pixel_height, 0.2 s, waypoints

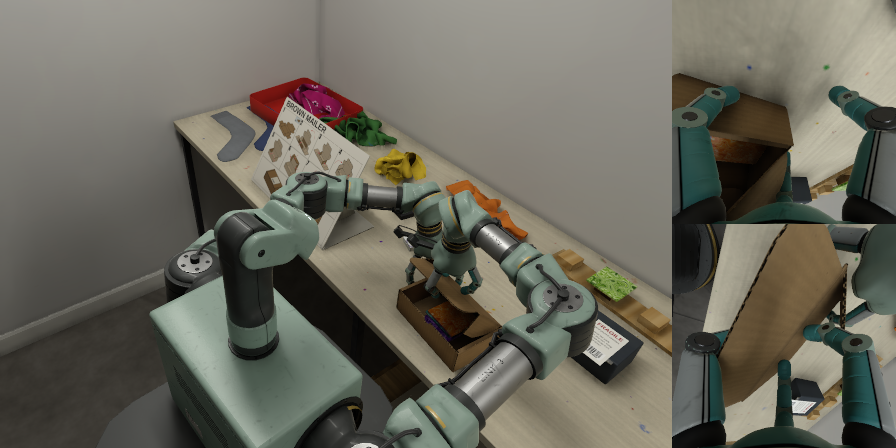R 279 826 804, 10 98 17, 81 -18 55, 54, tips 0 -37 146, 27 18 145, -31 18 146. L 282 933 944, 21 98 -2, 7 1 100, 112, tips 0 63 146, 54 -31 147, -57 -32 146. Base. Camera 984, 2 63 77, 100 -3 0

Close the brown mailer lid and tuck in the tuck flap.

R448283158500500500504t500501500i504500501m498501501 L433273051501501500499t500500500i500500500m504497500 B500500500
